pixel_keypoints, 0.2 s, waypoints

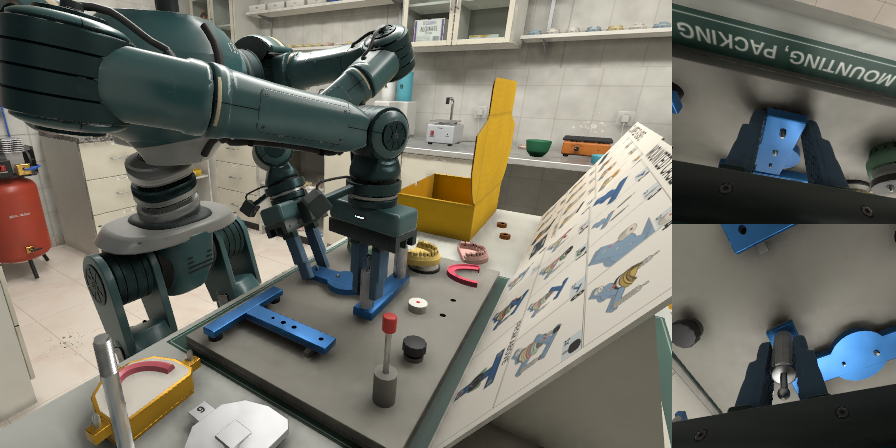R 44 86 520, -2 94 33, -73 -24 64, 19. L -37 74 641, 33 94 8, 55 -27 79, 36. Base. Camera 317, 2 -94 -33

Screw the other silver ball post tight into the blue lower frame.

R535467500545601494517582506 L454464500486555496469570503 B500500500
